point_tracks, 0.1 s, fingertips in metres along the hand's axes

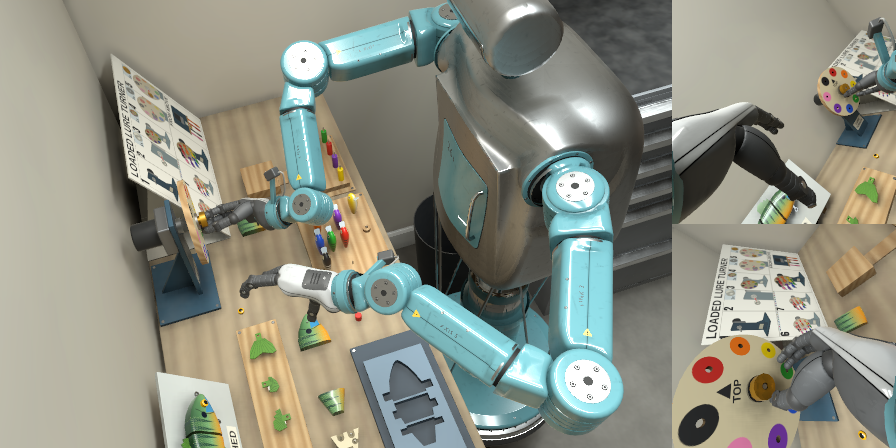R -256 -3 1321, -94 32 -14, -21 -19 96, 42, tips 7 20 123, 24 77 125, 7 78 125. L -90 128 1084, -44 48 76, 87 44 23, 96, tips 15 12 123, 21 -106 124, 4 -106 125. Base. Camera 1182, -8 -62 -78
0: (264.3, 202.5, 1.338)
1: (207.6, 224.7, 1.291)
2: (207.0, 218.9, 1.351)
3 thumb: (0.007, 0.020, 0.123)
4 index: (0.024, 0.077, 0.125)
5 middle: (0.007, 0.078, 0.125)
10: (309.8, 270.3, 0.992)
11: (311.1, 315.3, 1.097)
12: (248.2, 286.4, 1.070)
13 thumb: (0.015, 0.012, 0.123)
14 index: (0.021, -0.106, 0.124)
15 middle: (0.004, -0.106, 0.125)
base: (0.000, 0.000, 0.000)

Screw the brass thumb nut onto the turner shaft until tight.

0: (262.4, 196.3, 1.329)
1: (205.2, 218.6, 1.277)
2: (204.5, 212.3, 1.346)
3 thumb: (0.012, 0.011, 0.124)
10: (310.0, 270.2, 0.992)
11: (311.3, 315.2, 1.097)
12: (248.4, 286.3, 1.070)
base: (0.000, 0.000, -0.001)
